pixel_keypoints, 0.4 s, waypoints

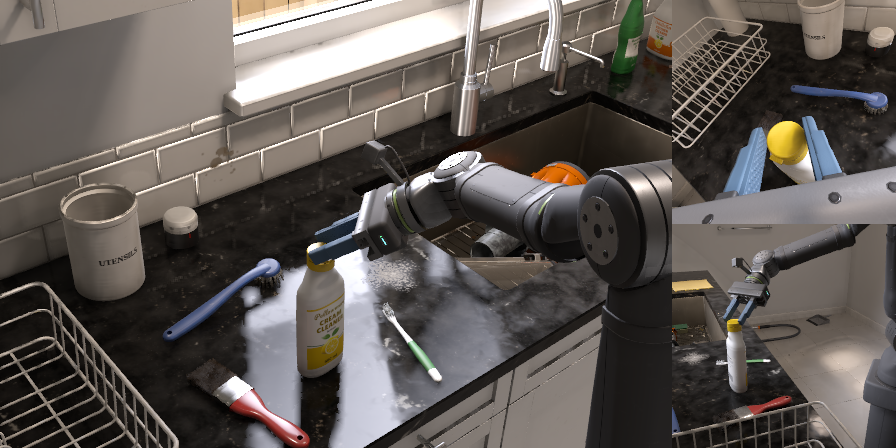R -19 30 1233, -84 36 39, 16 -52 84, 39. Camera 931, 2 -83 -55

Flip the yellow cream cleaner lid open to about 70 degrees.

R553463503480537500488514500
